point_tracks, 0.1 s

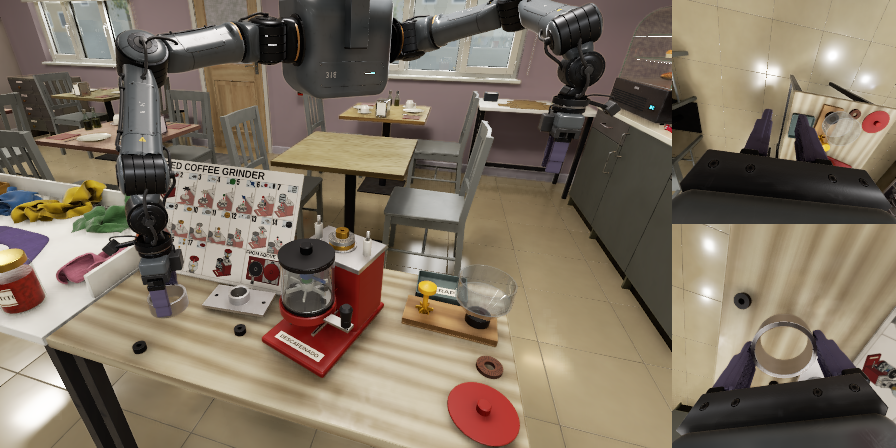R -375 164 793, -2 89 46, -22 -45 86, 78. L 509 -140 841, -1 88 47, -30 45 -84, 34. Base. Camera 1344, 1 -88 -47
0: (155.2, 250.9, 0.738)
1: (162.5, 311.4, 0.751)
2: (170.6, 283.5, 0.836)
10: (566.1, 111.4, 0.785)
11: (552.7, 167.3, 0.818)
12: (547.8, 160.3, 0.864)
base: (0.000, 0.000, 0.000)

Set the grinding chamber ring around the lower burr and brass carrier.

0: (149.1, 228.9, 0.712)
1: (157.2, 291.0, 0.728)
2: (165.7, 265.6, 0.808)
10: (566.0, 111.5, 0.785)
11: (552.7, 167.3, 0.818)
12: (547.8, 160.4, 0.864)
